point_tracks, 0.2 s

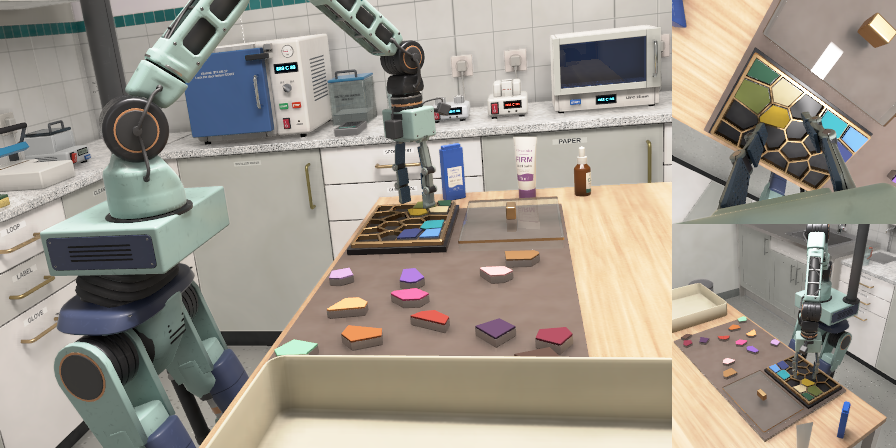R 166 -60 1479, 13 95 27, 58 15 -80, 62. Base. Camera 447, -12 -95 -27
0: (409.3, 137.1, 1.446)
1: (402.3, 191.8, 1.512)
2: (428.5, 196.5, 1.446)
base: (0.000, 0.000, 0.000)

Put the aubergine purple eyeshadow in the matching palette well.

0: (412.9, 138.7, 1.400)
1: (405.2, 195.1, 1.466)
2: (432.8, 200.0, 1.400)
